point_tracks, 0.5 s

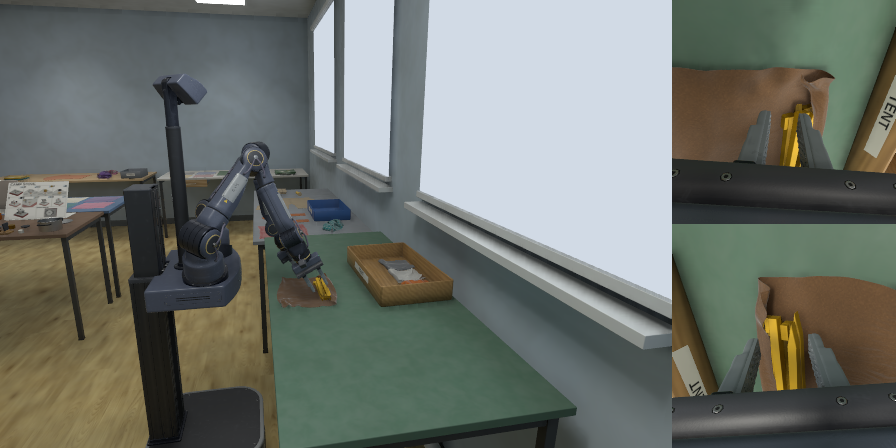R -66 237 1577, 45 84 31, -87 49 -6, 46. L -141 194 1761, 55 80 23, 82 -57 3, 25. Base. Camera 688, 0 -97 -25
0: (303.4, 259.1, 1.539)
1: (325.5, 279.9, 1.579)
2: (310.6, 288.3, 1.575)
10: (286.4, 246.0, 1.733)
11: (306.7, 264.9, 1.762)
12: (298.1, 270.9, 1.761)
base: (0.000, 0.000, 0.000)

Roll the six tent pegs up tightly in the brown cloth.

0: (302.3, 260.3, 1.533)
1: (325.6, 280.0, 1.572)
2: (311.1, 289.1, 1.570)
10: (286.2, 246.9, 1.733)
11: (307.0, 265.1, 1.764)
12: (298.6, 271.3, 1.762)
